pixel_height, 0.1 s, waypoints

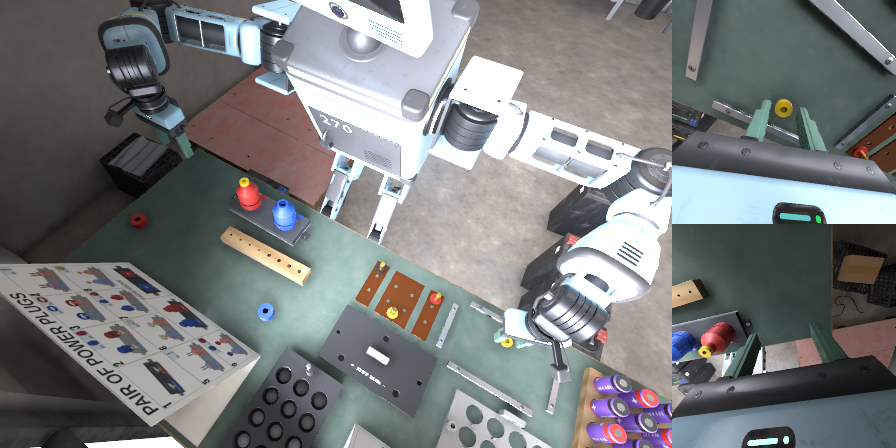R -381 579 587, 0 100 1, -86 0 51, 70. L 410 727 161, -1 100 1, -97 -1 24, 36. Base. Camera 754, 3 85 53, 100 -3 0

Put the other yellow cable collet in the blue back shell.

R175145175 L508339025500500500500 B500500500
